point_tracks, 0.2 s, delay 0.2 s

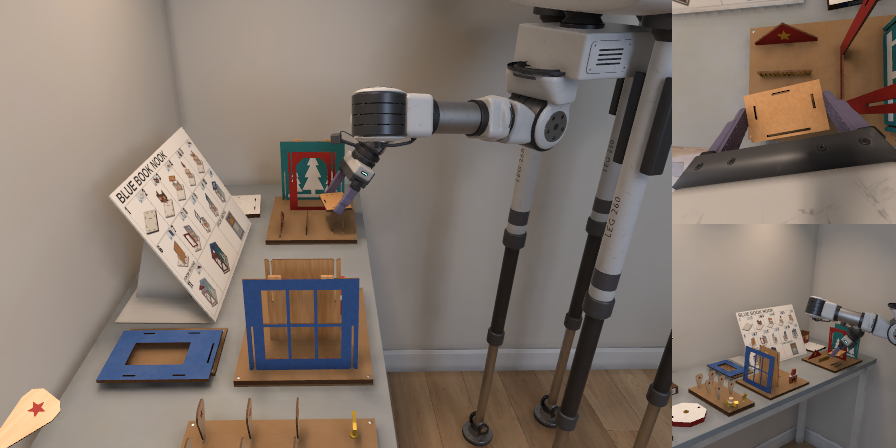R -4 -60 1280, -56 79 26, -21 -44 87, 100. Base. Camera 588, 0 -89 -45
0: (360.5, 160.1, 1.249)
1: (338.8, 209.0, 1.227)
2: (328.7, 190.1, 1.332)
base: (0.000, 0.000, 0.000)

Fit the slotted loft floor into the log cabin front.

0: (342.2, 126.3, 1.199)
1: (318.2, 175.6, 1.184)
2: (311.1, 160.0, 1.280)
